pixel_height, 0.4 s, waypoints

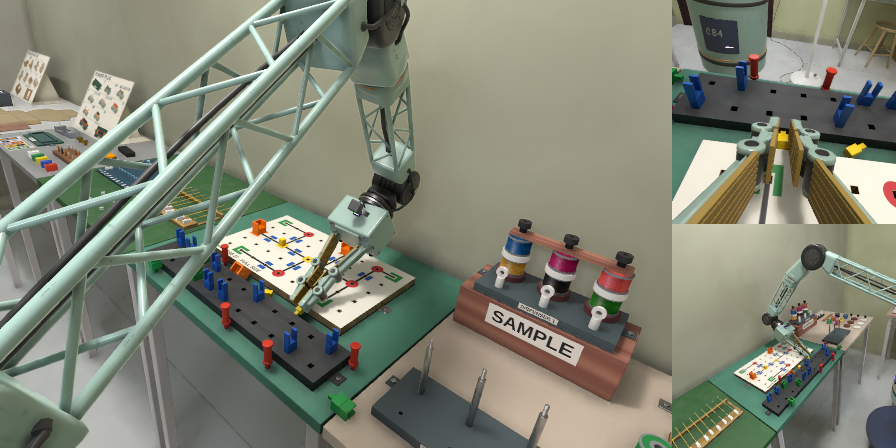R -28 507 707, -56 56 -61, -74 0 68, 13. Base. Camera 530, 3 43 90, 100 -7 0

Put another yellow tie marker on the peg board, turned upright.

R305262101505499496488 B500500500
